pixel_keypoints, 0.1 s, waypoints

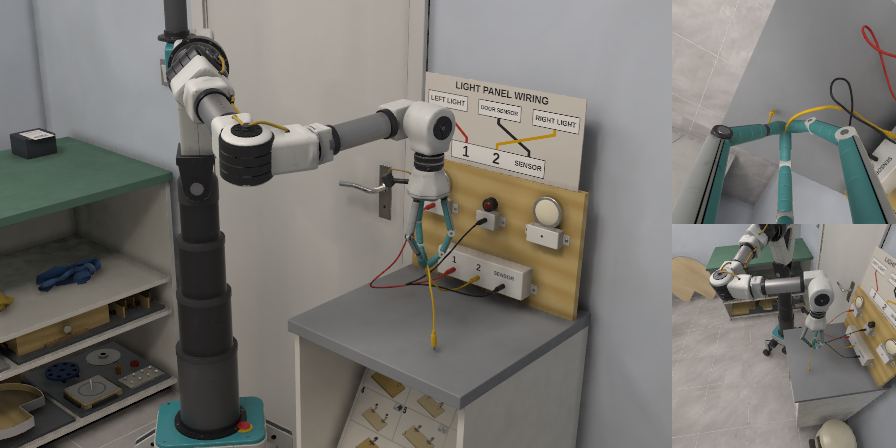R 182 78 1879, 0 93 36, 71 -25 66, 0, tips 0 -2 199, 4 5 199, -5 5 199. Base. Camera 927, 0 -94 -35

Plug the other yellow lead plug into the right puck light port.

R595467500590553496597545504t500516493i482487491m518488491 B500500500
